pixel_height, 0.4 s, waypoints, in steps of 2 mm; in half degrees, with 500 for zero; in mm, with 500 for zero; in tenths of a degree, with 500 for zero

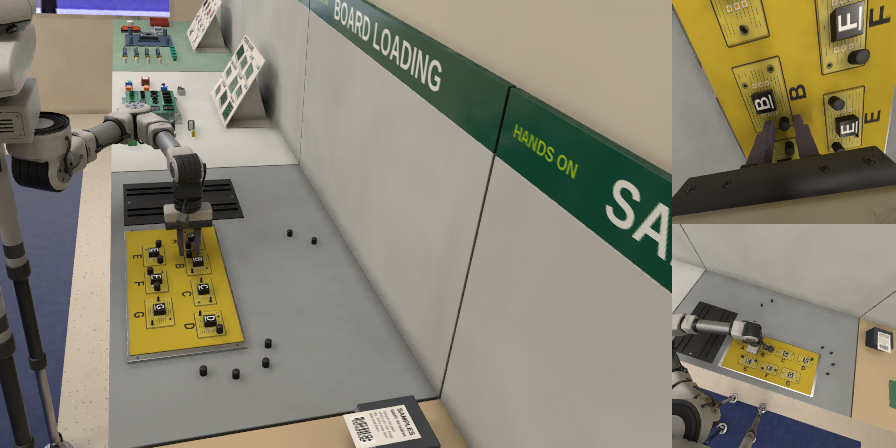R -297 844 1341, 0 100 0, -96 0 -30, 27. Base. Camera 1729, 4 48 88, 100 -9 0

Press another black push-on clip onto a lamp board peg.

R197238455 B500500500
